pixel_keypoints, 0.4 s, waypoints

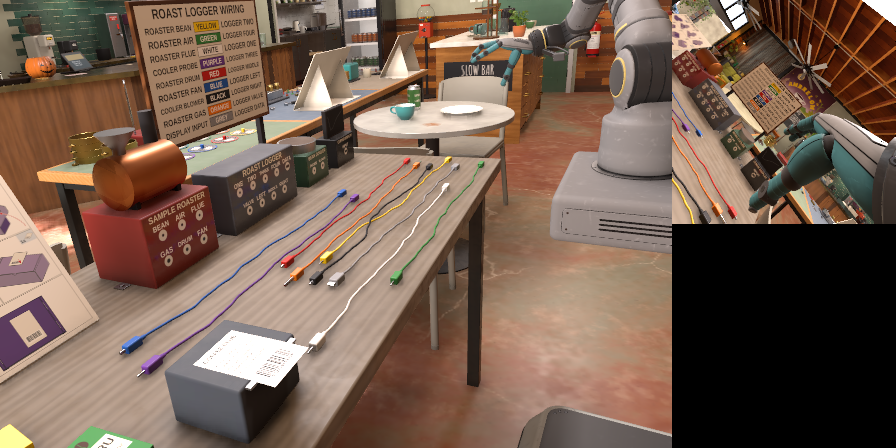R 390 -391 1349, -56 70 44, -82 -55 -16, 81, tips 13 -10 103, 18 89 104, 3 88 105. Base. Camera 448, -8 -92 -37

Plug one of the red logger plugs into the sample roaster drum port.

R684210500663284499639257501t500500500i495500500m502449460
